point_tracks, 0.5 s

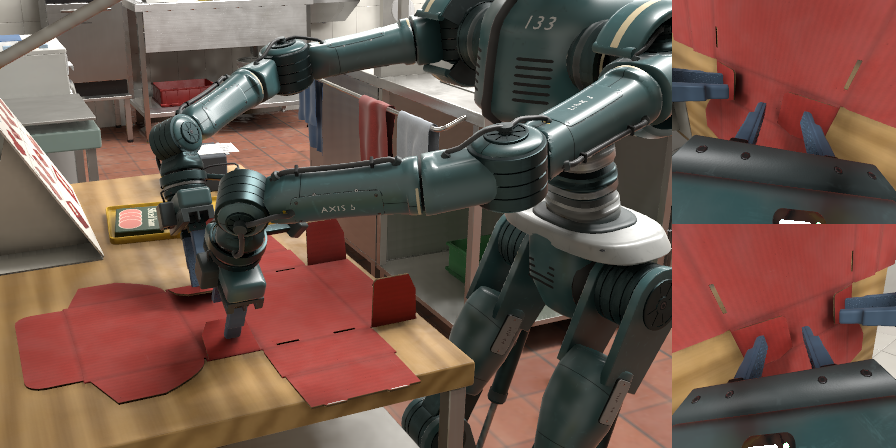R -196 76 1217, 20 97 -12, 34 -18 -92, 50. L -145 116 1105, -19 67 72, 35 73 -59, 50. Base. Camera 523, 0 -94 -34
0: (185.6, 195.2, 1.231)
1: (195.9, 278.0, 1.249)
2: (205.3, 272.0, 1.185)
10: (234.8, 251.8, 1.019)
11: (232.9, 331.8, 1.085)
12: (218.4, 290.2, 1.126)
base: (0.000, 0.000, 0.000)

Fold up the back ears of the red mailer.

0: (202.8, 142.9, 1.228)
1: (209.2, 224.6, 1.265)
2: (221.4, 222.7, 1.195)
10: (262.6, 191.8, 0.996)
11: (264.1, 286.2, 1.044)
12: (245.8, 247.4, 1.097)
